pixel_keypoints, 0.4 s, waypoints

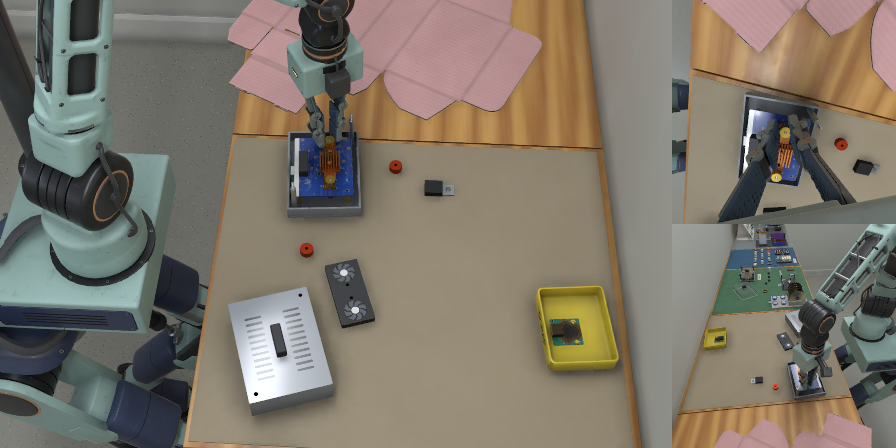R -14 -145 1452, 1 57 82, 90 -37 24, 15. Base. Camera 1176, -1 -57 -82

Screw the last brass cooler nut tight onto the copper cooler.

R494280500486355506503365494 B500500500
